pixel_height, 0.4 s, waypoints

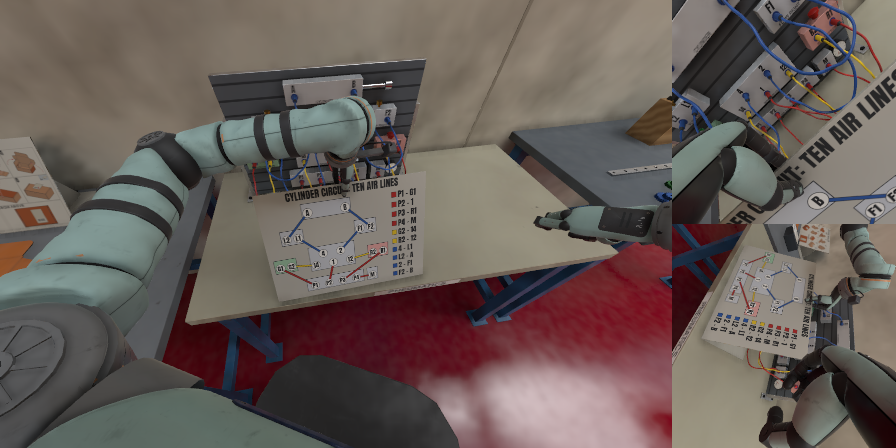R 374 312 238, 25 82 51, -90 -1 44, 13, tips 14 21 91, 14 57 92, 6 36 62. L 9 361 408, 5 98 -17, 25 -18 -95, 5, tips 12 -29 104, 15 -46 106, 4 -48 104. Base. Head 17 46. Camera 613, -2 77 64, 100 2 0

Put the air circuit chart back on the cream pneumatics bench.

R557229302500500500500t500500500i500500500m500500500 L342189252500500500536t501516500i502479498m500482501 B500500500 E500500
